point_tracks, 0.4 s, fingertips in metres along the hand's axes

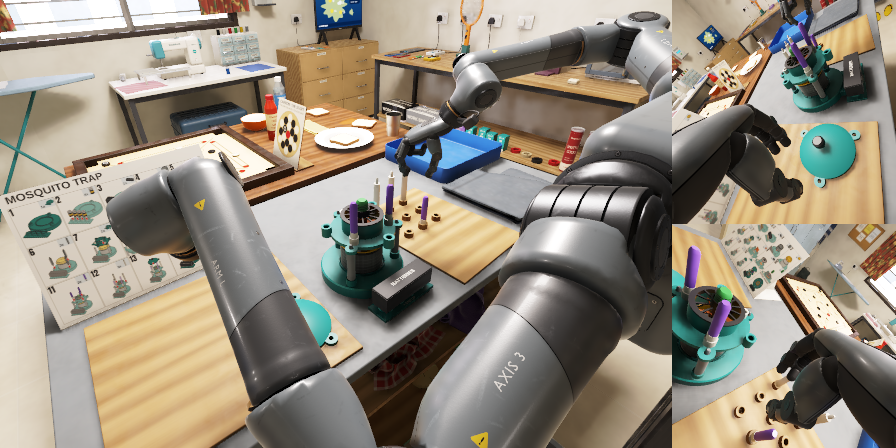R 196 -128 877, 3 82 57, -94 -18 30, 36, tips 17 20 123, 26 73 124, 6 73 125, -13 40 66. L -147 95 580, 4 83 56, -23 55 -80, 45, tips 17 -16 124, 26 -78 125, 6 -78 124, -15 -78 121. Base. Camera 598, -4 -83 -55
0: (421.8, 120.7, 0.809)
1: (428.3, 171.2, 0.869)
2: (404.8, 168.1, 0.885)
3 thumb: (0.017, 0.020, 0.123)
4 index: (0.026, 0.073, 0.124)
5 middle: (0.006, 0.073, 0.125)
6 ring: (-0.013, 0.040, 0.066)
10: (227.2, 219.6, 0.513)
11: (233.6, 297.2, 0.554)
12: (251.4, 269.2, 0.606)
13 thumb: (0.017, -0.016, 0.124)
14 index: (0.026, -0.078, 0.125)
15 middle: (0.006, -0.078, 0.124)
16 ring: (-0.015, -0.078, 0.121)
base: (0.000, 0.000, 0.000)

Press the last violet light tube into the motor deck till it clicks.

0: (430.1, 138.5, 0.883)
1: (436.1, 184.3, 0.940)
2: (414.4, 180.9, 0.959)
5 middle: (0.006, 0.073, 0.124)
10: (227.3, 219.5, 0.513)
11: (233.6, 297.1, 0.554)
12: (251.4, 269.1, 0.606)
13 thumb: (0.016, -0.015, 0.124)
